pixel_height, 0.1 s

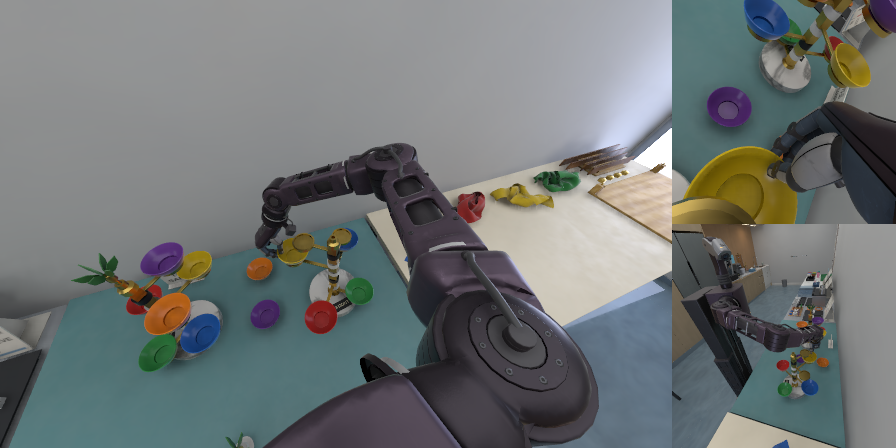R -168 547 361, 27 96 5, -91 27 -30, 0, tips 13 34 104, 20 45 104, 5 42 104, -8 36 47, -18 35 43. Base. Head -36 49. Camera 760, 0 76 65, 100 0 0

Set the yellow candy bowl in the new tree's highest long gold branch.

R278253206500500500500t501531483i497487494m498482487r500500500l500499500 E500500
